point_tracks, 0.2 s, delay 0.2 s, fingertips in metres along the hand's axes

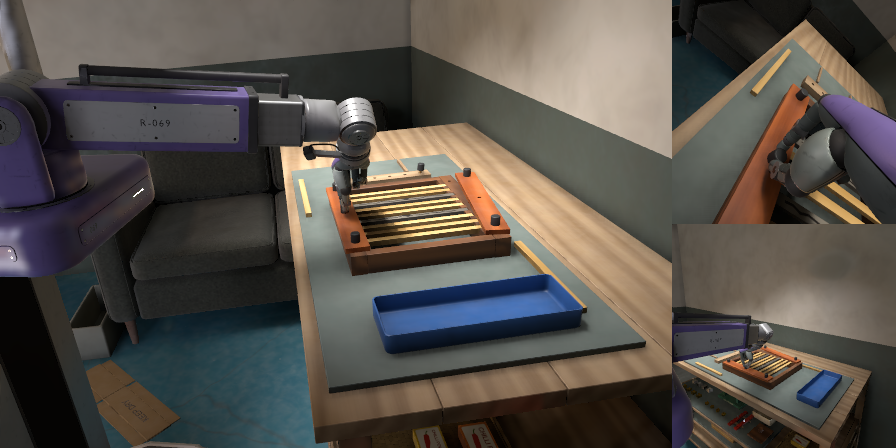R 18 -41 1153, 6 91 41, -13 -40 91, 0, tips 15 35 122, 16 61 122, 7 32 73, -8 28 67, -17 30 58. Base. Camera 521, -7 -91 -41
0: (340.3, 148.2, 1.104)
1: (344.4, 205.3, 1.144)
2: (343.0, 201.8, 1.162)
3 thumb: (0.015, 0.035, 0.122)
4 index: (0.016, 0.061, 0.122)
5 middle: (0.007, 0.032, 0.073)
6 ring: (-0.008, 0.028, 0.067)
7 little: (-0.017, 0.030, 0.058)
base: (0.000, 0.000, 0.000)

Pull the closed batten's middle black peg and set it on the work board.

0: (338.9, 130.1, 1.089)
1: (343.1, 188.6, 1.129)
2: (341.7, 185.3, 1.147)
3 thumb: (0.019, 0.066, 0.105)
4 index: (0.022, 0.031, 0.109)
5 middle: (0.007, 0.032, 0.070)
6 ring: (-0.008, 0.028, 0.065)
7 little: (-0.017, 0.031, 0.057)
